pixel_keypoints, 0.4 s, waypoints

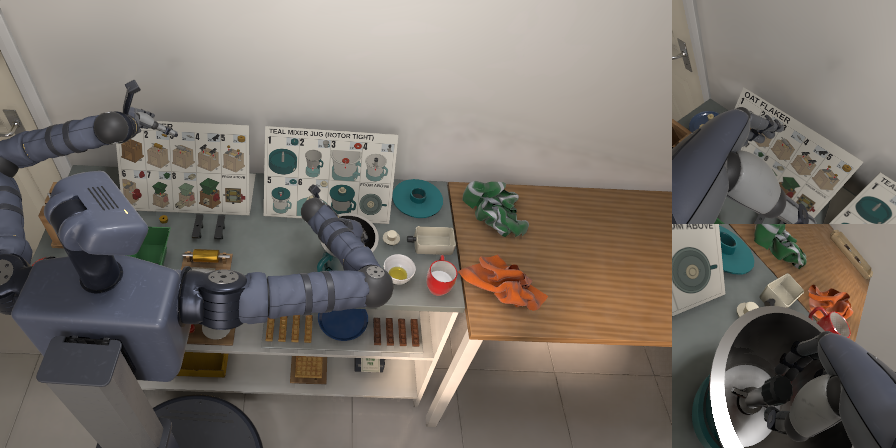R 35 63 1663, -4 63 78, 98 -14 16, 38, tips 15 20 124, 24 73 126, 7 73 125, -10 40 66, -21 40 59. L -459 -260 1477, 58 9 81, 70 46 -55, 96, tips 15 12 123, 21 -106 124, 4 -106 125, -13 -107 122, -28 -104 102. Base. Camera 1460, 5 -63 -78

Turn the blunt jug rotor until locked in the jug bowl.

R513492500506539495515522505t500500500i500500500m500501500r500500500l500499501 L285334500
